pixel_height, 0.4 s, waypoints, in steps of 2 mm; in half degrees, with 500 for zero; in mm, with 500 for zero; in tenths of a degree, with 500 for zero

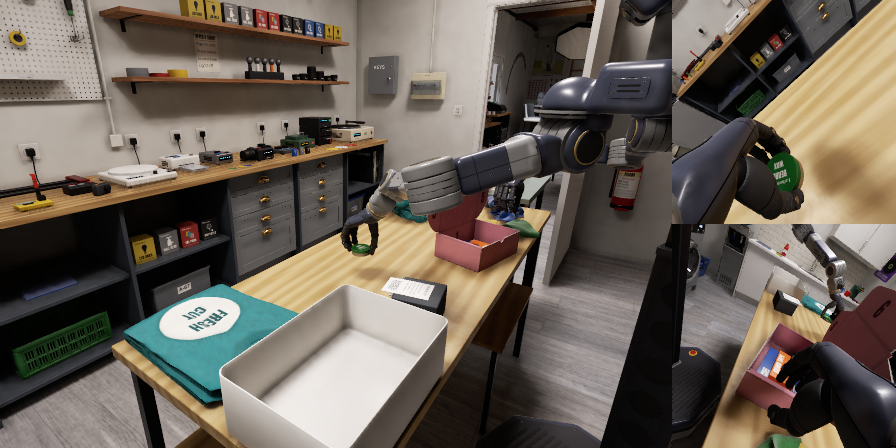R 621 398 1279, -5 96 -28, -74 -23 -63, 30, tips 15 24 125, 21 69 126, 4 69 126, -12 70 122, -28 72 109. L 74 436 1027, 0 100 0, 74 0 -67, 46, tips 16 -14 124, 21 -73 125, 4 -77 125, -13 -72 122, -27 -72 109. Base. Camera 1336, 0 33 94, 100 1 0

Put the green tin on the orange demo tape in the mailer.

R512208469500500500501t500500500i499500500m500500500r500499500l500500500 L411240456500510499485t500482497i499510498m500505499r500503500l500500500
